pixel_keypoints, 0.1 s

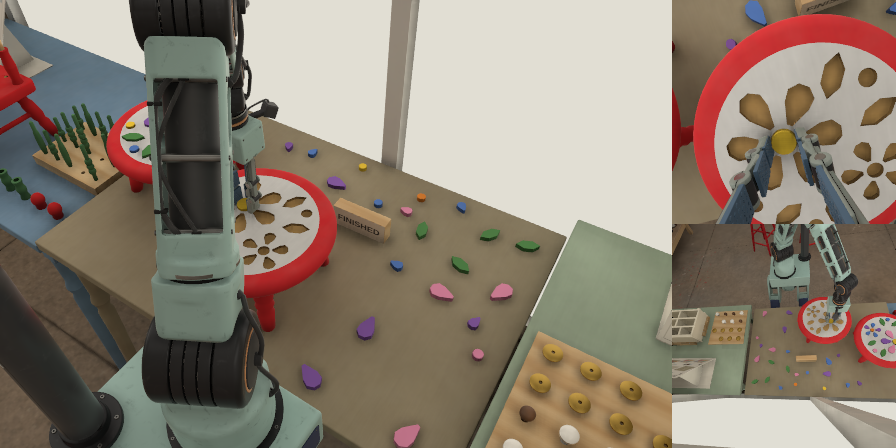R -177 -51 1062, 1 68 73, 82 41 -39, 30. Base. Camera 917, -1 -69 -73

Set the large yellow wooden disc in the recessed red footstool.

R399387501396451503420469499
